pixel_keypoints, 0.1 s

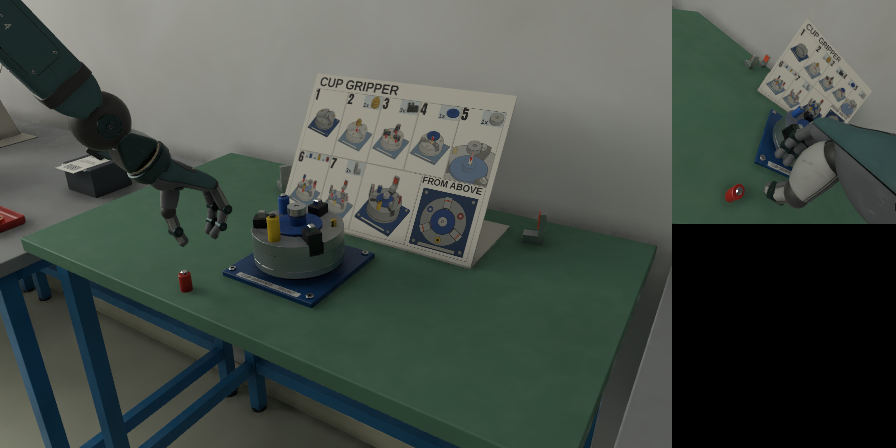R -218 14 912, 3 90 44, 78 -30 55, 34, tips 15 22 124, 24 71 126, 6 71 125. Base. Camera 505, -3 -90 -43

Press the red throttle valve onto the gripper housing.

R336428510331542507364524511t500500500i500501500m500500500 B500500500
